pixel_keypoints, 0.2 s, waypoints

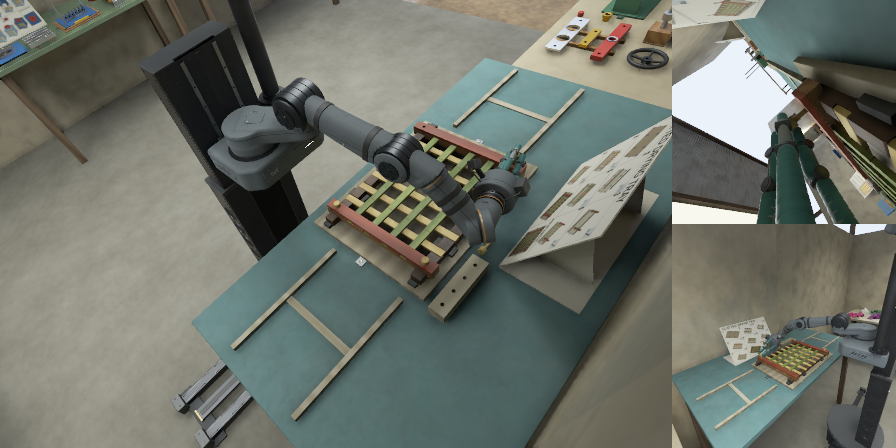R 478 -185 1033, 53 -65 54, 13 70 71, 21. Base. Camera 869, -18 -60 -78

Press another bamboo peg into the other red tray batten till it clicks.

R664437505678390508676405502 B500500500
